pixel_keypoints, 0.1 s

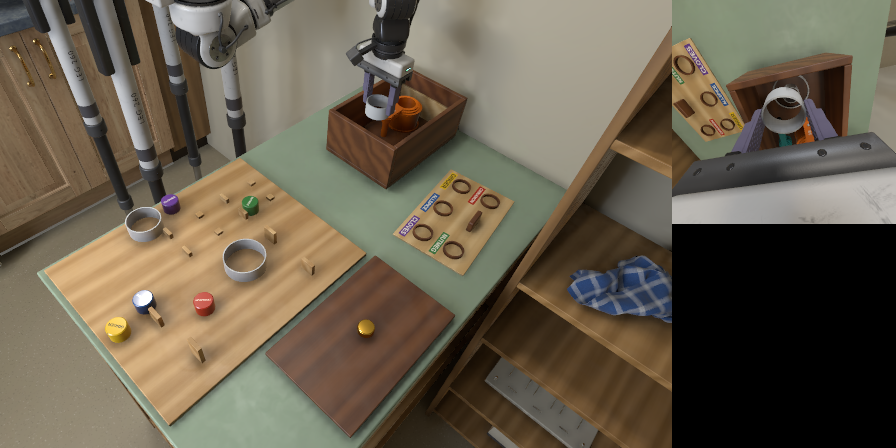R 96 -270 1020, -7 66 75, -73 -54 41, 55. Base. Camera 770, 7 -65 -76

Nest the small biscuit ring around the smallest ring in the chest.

R551266555554345552532326548
